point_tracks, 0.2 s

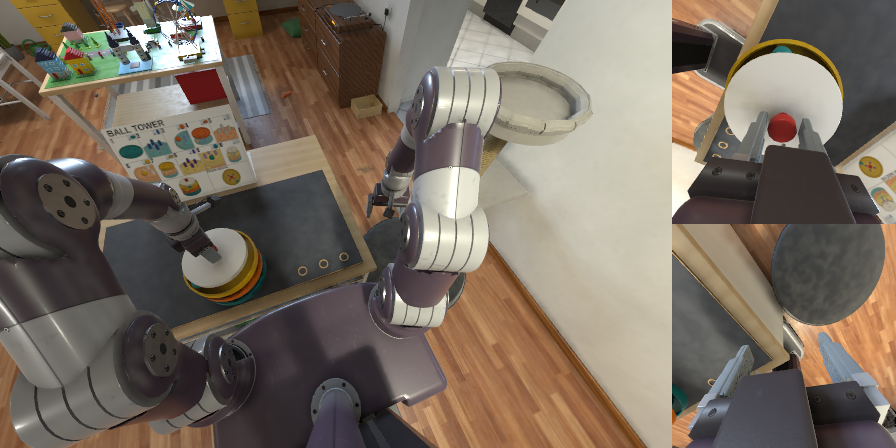R 158 -34 772, 0 51 86, 100 6 -3, 94. L -344 73 651, 1 51 86, -68 -63 38, 46. Base. Camera 1570, 0 -51 -86
0: (391.4, 189.2, 0.669)
1: (366.2, 211.6, 0.774)
2: (401.7, 213.6, 0.770)
10: (184.9, 228.2, 0.548)
11: (203.2, 241.9, 0.664)
12: (214.8, 258.2, 0.639)
base: (0.000, 0.000, 0.000)

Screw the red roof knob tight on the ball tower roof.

0: (391.5, 189.3, 0.669)
1: (366.3, 211.6, 0.774)
2: (401.7, 213.6, 0.770)
10: (184.5, 228.3, 0.548)
11: (198.3, 246.6, 0.656)
12: (219.4, 253.3, 0.646)
